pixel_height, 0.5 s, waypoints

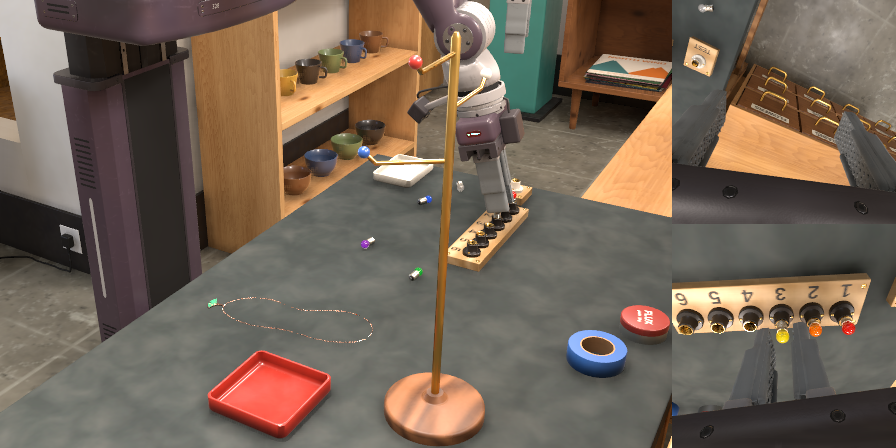R 212 472 1001, 25 96 -11, 38 0 92, 18. L 272 324 1263, 0 100 -1, 26 1 97, 94. Camera 526, 0 45 89, 100 1 0

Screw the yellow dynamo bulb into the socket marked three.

R498200051503440530497 L516035202
